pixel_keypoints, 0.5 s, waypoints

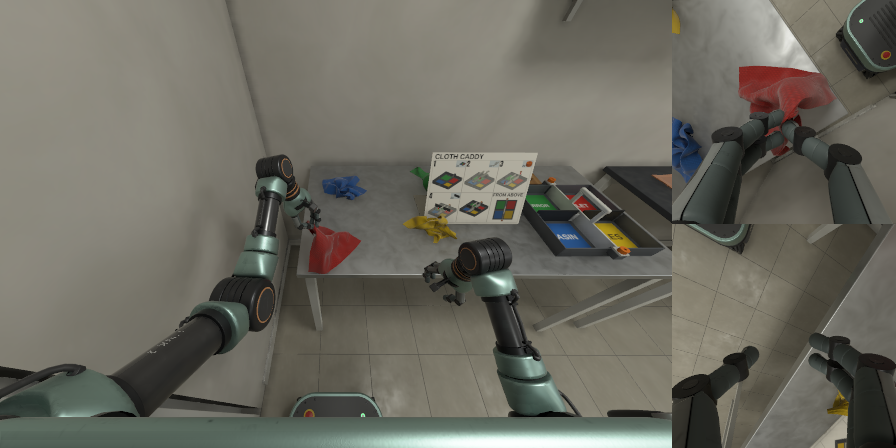R 303 186 660, 0 51 86, -50 -74 45, 50, tips 0 -34 145, 12 33 147, -12 33 147. L -79 0 739, 32 58 75, -61 73 -31, 0, tips 0 7 146, 12 -6 148, -12 -7 146. Base. Head 0 49. Camera 1550, 0 -66 -75

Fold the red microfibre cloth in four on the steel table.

R620573500609608500593577500t500500500i500500500m500500500 L452438384476474409479465405t500478488i500522489m500516492 B500500500
